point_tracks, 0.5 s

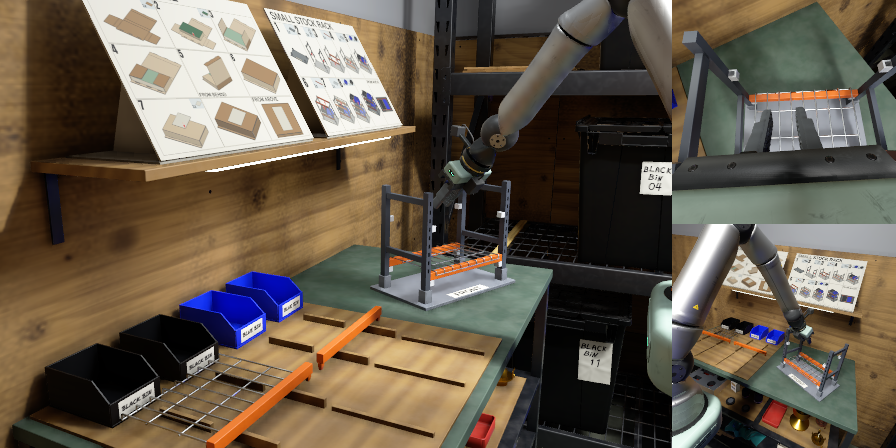R 248 -53 1375, -42 61 67, 78 -15 61, 27. Base. Camera 1319, 0 -97 -22
0: (470.5, 165.5, 1.295)
1: (434.4, 201.6, 1.361)
2: (447.9, 199.2, 1.390)
base: (0.000, 0.000, 0.000)

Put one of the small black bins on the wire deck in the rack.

0: (455.5, 127.3, 1.212)
1: (417.0, 167.7, 1.274)
2: (429.1, 165.9, 1.303)
